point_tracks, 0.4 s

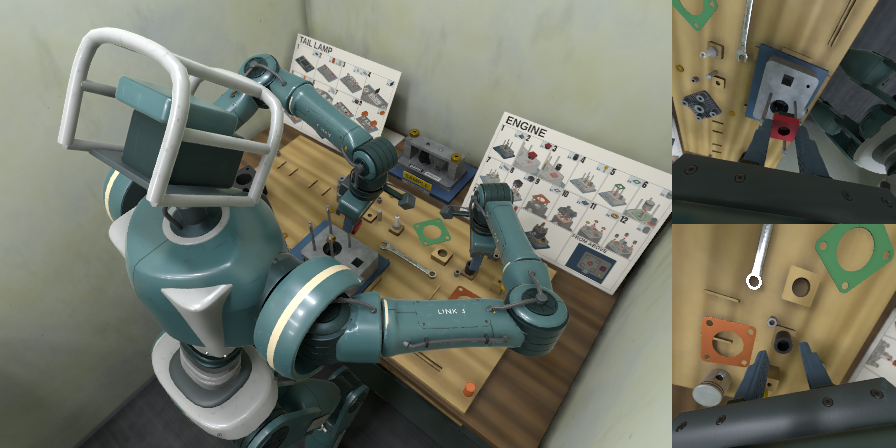R 332 80 1028, 7 63 77, 18 -77 61, 40. L 37 -7 921, -15 51 85, -56 66 -50, 31. Base. Camera 947, -7 -64 -77
0: (483.5, 224.7, 0.936)
1: (473.7, 266.7, 1.010)
2: (473.4, 246.2, 1.047)
10: (363.8, 187.3, 0.819)
11: (345.8, 227.7, 0.908)
12: (358.6, 212.1, 0.933)
base: (0.000, 0.000, 0.000)

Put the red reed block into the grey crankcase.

0: (483.5, 224.6, 0.936)
1: (473.6, 266.6, 1.010)
2: (473.3, 246.1, 1.047)
10: (366.9, 217.4, 0.881)
11: (350.6, 250.4, 0.974)
12: (362.7, 237.8, 0.994)
